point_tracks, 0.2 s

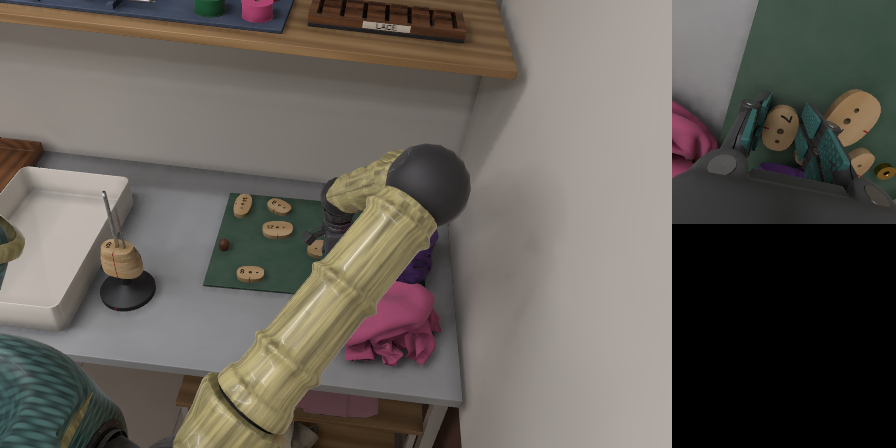R -8 110 1411, -8 74 67, -9 -68 73, 42. Base. Camera 1058, 8 -74 -67
0: (335.6, 232.1, 1.330)
1: (332.8, 276.8, 1.388)
2: (330.6, 258.5, 1.433)
base: (0.000, 0.000, 0.000)

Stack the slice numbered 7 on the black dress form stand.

0: (334.7, 226.2, 1.316)
1: (331.9, 270.4, 1.377)
2: (330.0, 254.5, 1.416)
